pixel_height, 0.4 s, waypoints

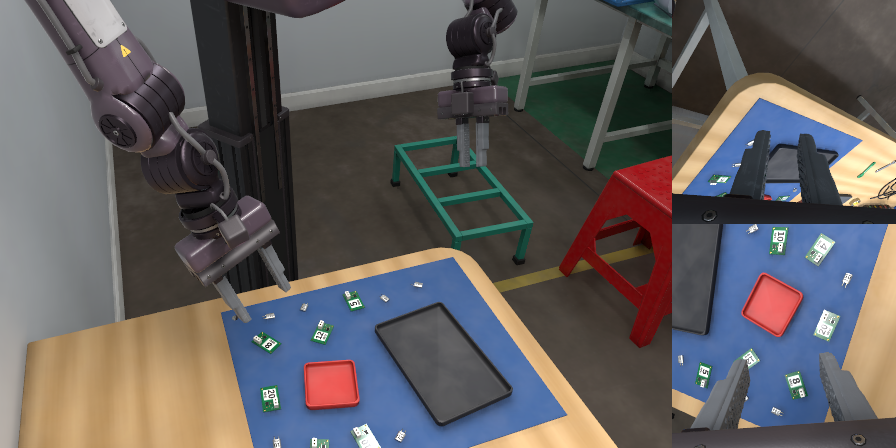R -96 550 527, 36 93 -10, -75 23 -62, 54. L 237 560 863, 4 85 -53, 76 -37 -53, 21. Base. Camera 715, 0 63 78, 100 0 0

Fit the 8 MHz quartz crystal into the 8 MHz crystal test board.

R259302136481458508500 L456189123523533477500 B500500500
